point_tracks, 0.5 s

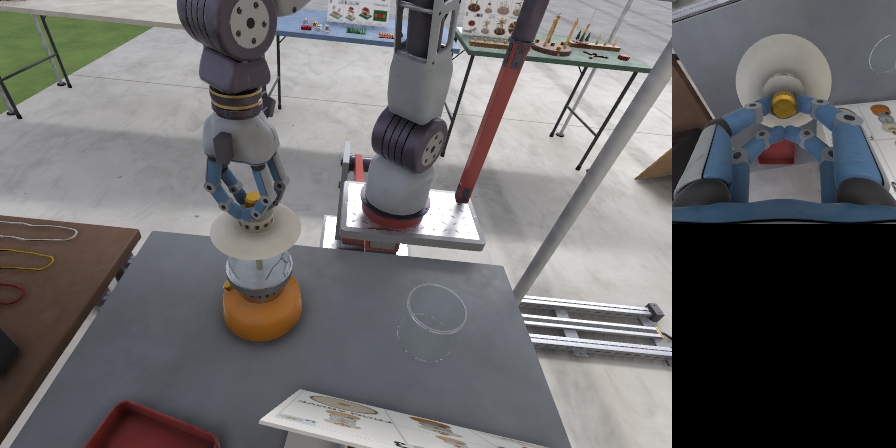R -129 -27 542, -7 75 66, 96 23 -16, 21, tips 18 -18 146, 18 19 146, -18 6 141, -18 -5 141. Base. Camera 623, 8 -75 -66
0: (239.5, 130.4, 0.463)
1: (234.8, 201.8, 0.545)
2: (260.4, 208.0, 0.538)
3: (0.018, -0.018, 0.146)
4: (0.018, 0.019, 0.146)
5: (-0.018, 0.006, 0.141)
6: (-0.018, -0.005, 0.141)
base: (0.000, 0.000, 0.000)

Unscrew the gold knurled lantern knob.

0: (251.3, 131.0, 0.464)
1: (248.9, 207.5, 0.538)
2: (265.6, 202.4, 0.550)
3: (0.018, 0.000, 0.138)
4: (0.018, -0.007, 0.135)
5: (-0.018, -0.004, 0.136)
6: (-0.018, 0.005, 0.136)
